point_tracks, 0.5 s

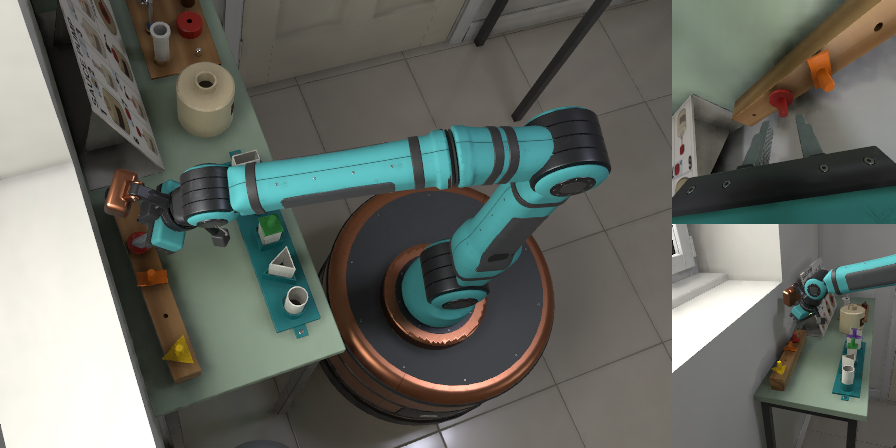R -336 12 1340, -64 25 73, -9 92 -39, 33. Camera 1401, 16 -37 -91
0: (175.6, 212.3, 1.253)
1: (144.7, 216.4, 1.351)
2: (139.1, 244.1, 1.330)

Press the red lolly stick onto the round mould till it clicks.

0: (172.5, 218.2, 1.275)
1: (142.1, 221.8, 1.372)
2: (136.5, 249.1, 1.351)
